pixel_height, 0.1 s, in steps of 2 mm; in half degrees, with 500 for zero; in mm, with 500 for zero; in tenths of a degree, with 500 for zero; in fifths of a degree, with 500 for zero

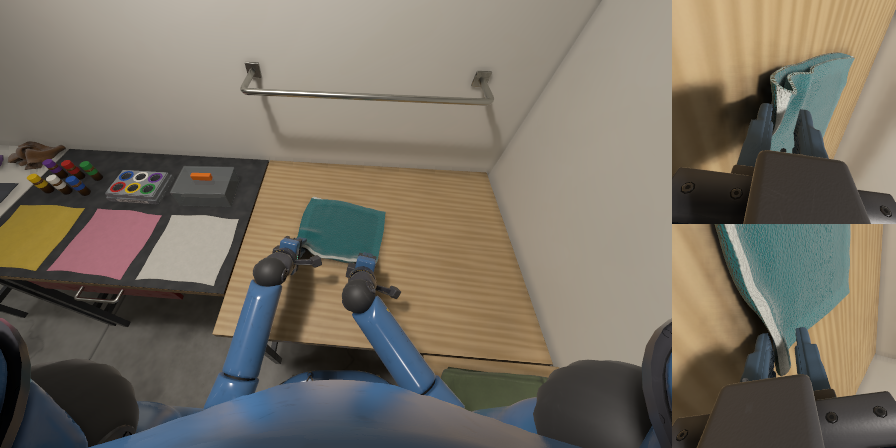R 93 724 371, 19 66 73, 17 -75 64, 24. L -112 724 426, 19 66 72, 17 -75 64, 24. Base. Head 0 55. Camera 1412, 0 82 57, 100 0 0

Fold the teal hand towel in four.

R365262348494504504505 L297248348497502505506 E500500
